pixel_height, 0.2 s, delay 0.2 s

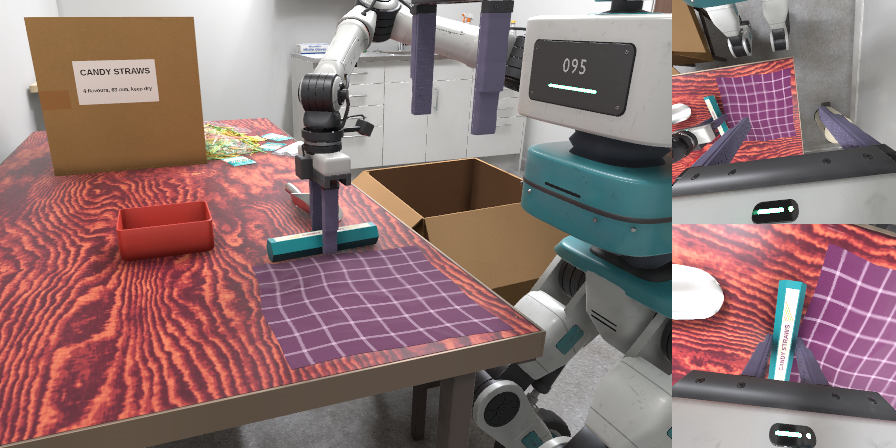R -23 366 883, 0 100 0, 39 0 -92, 42. L 131 99 625, 0 100 0, 33 0 -95, 128. Camera 385, 0 35 94, 100 1 0

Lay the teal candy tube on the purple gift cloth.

R326217068500514500494 L461140255500474500500
